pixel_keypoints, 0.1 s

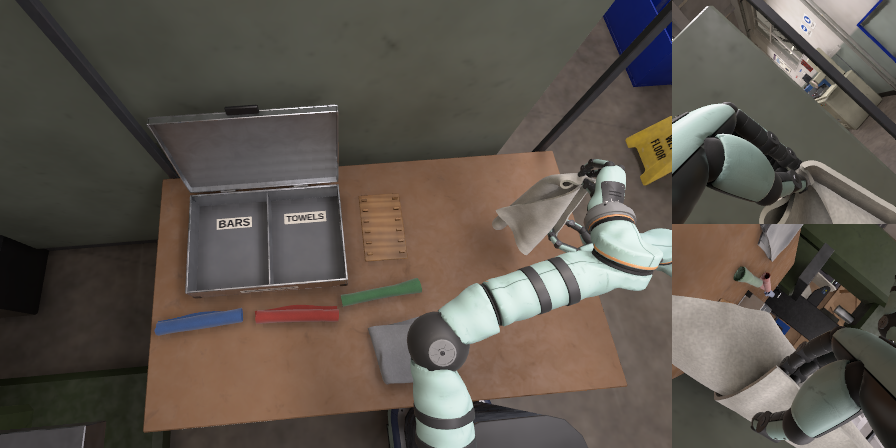R 521 8 904, -63 -64 45, -77 60 -23, 32, tips 13 18 105, 18 61 105, 3 62 105. L 453 -84 693, 10 -26 96, -15 95 27, 0, tips 12 -31 105, 17 -44 106, 3 -42 106. Base. Camera 1891, 0 -35 -94

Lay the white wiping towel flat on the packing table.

R766556499724496498713512501t500506500i500495500m500495500 L791446500t505465480i498524487m501512492 B500500500
